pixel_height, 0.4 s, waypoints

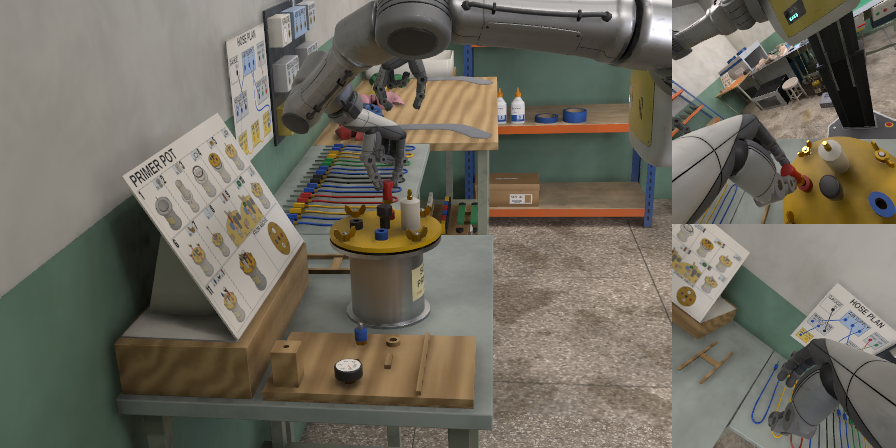R 122 384 1842, 0 100 0, -99 0 16, 44, tips 14 20 134, 26 81 135, 7 81 136, -11 44 71. L 65 452 1487, 3 100 1, -86 3 -51, 6, tips 16 -34 134, 17 -65 135, 7 -48 68, -11 -47 60. Base. Camera 687, -2 34 94, 100 6 0

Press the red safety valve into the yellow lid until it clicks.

R402102302500500500501t500500500i500500500m500500500r500500500 L386185225499500501494t505467486i506532485m500500500r500501500 B500500500
